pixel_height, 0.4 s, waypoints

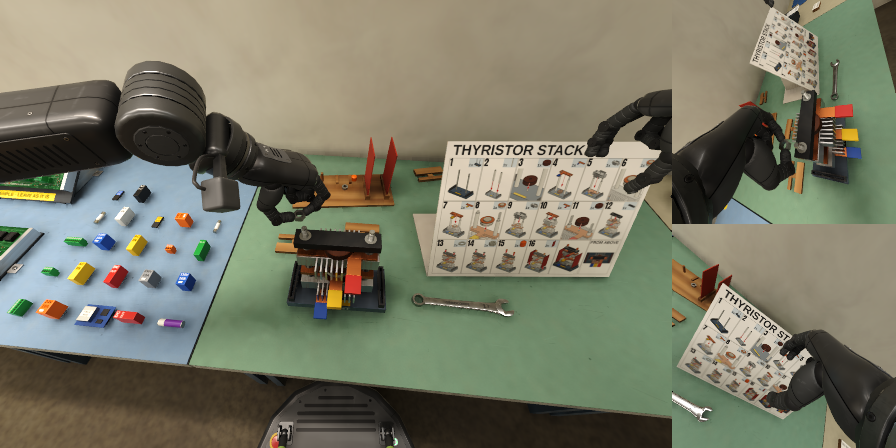R 404 248 303, 0 100 0, 0 0 100, 62, tips 15 8 124, 23 85 125, 6 85 126, -10 41 66, -21 39 59. L -59 327 271, 1 100 0, -88 1 -48, 5, tips 17 -33 106, 19 -60 108, 7 -45 63, -10 -43 56, -22 -42 51. Base. Head 0 48. Camera 564, 0 79 62, 100 0 0

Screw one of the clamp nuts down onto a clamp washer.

R614164316500500500501t500500500i501500500m501500500r500500499l500500499 L301223231499507500495t500493496i501509495m500500500r500500500l500500500 B500500500 E501500
